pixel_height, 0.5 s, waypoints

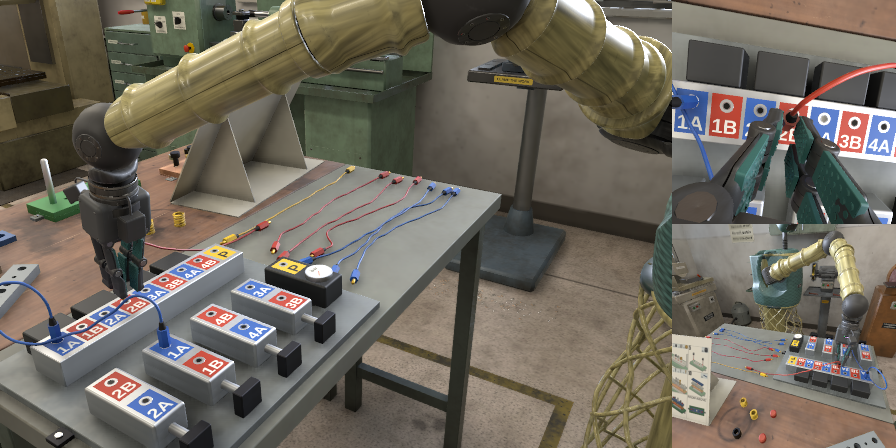R -326 436 755, -13 98 13, 65 -1 76, 14. Camera 548, 0 42 91, 100 1 0

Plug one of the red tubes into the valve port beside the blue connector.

R083300109505484508486
